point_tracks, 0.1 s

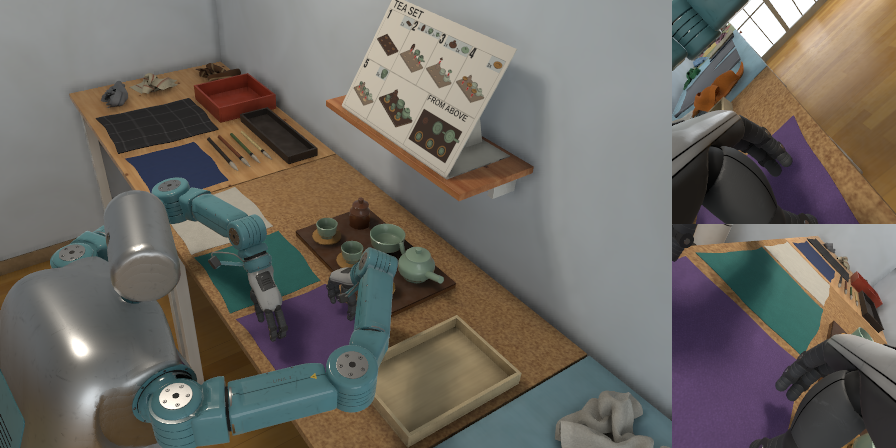R 16 197 1531, -2 80 60, -52 -52 68, 53, tips 15 12 125, 21 80 126, 4 80 125. L -155 232 1459, -1 82 58, -55 -49 68, 52, tips 15 -14 124, 21 -81 126, 4 -81 125. Base. Camera 1098, 1 -81 -59
0: (343.1, 267.2, 1.459)
1: (349.8, 314.8, 1.506)
2: (333.8, 296.3, 1.555)
3: (0.015, 0.012, 0.125)
4: (0.021, 0.080, 0.126)
5: (0.004, 0.080, 0.125)
10: (263.9, 284.9, 1.390)
11: (259.6, 315.8, 1.484)
12: (274.6, 334.6, 1.434)
13: (0.015, -0.014, 0.124)
14: (0.021, -0.081, 0.126)
15: (0.004, -0.081, 0.125)
base: (0.000, 0.000, 0.000)

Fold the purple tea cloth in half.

0: (342.5, 270.5, 1.468)
1: (348.8, 317.0, 1.517)
2: (333.7, 299.6, 1.563)
3: (0.015, 0.013, 0.125)
4: (0.021, 0.079, 0.126)
5: (0.004, 0.079, 0.125)
10: (267.1, 292.8, 1.389)
11: (263.5, 323.2, 1.483)
12: (277.7, 342.3, 1.433)
13: (0.015, -0.013, 0.124)
14: (0.021, -0.080, 0.126)
